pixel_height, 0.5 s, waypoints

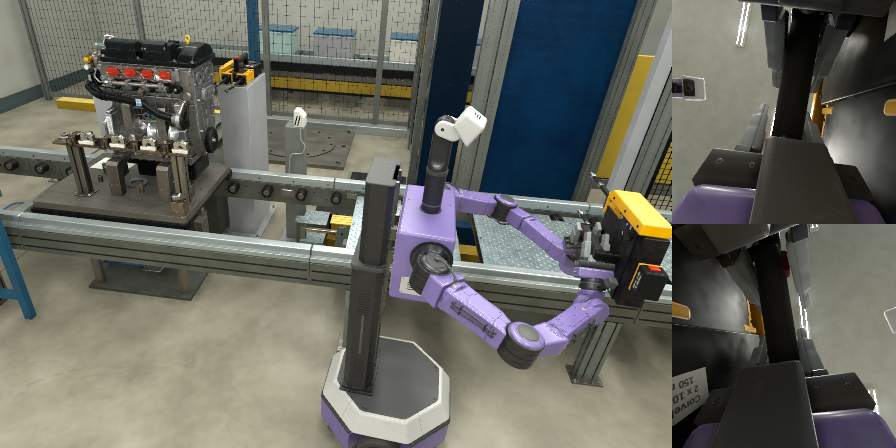R 785 699 1155, 11 -79 60, -98 1 21, 37. L 789 703 1214, -22 -88 -41, 97 -16 -19, 44. Base. Camera 1247, 2 51 86, 100 -4 0

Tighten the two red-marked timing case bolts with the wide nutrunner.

R594232561500500499490 L588227544501500506499 B461500493
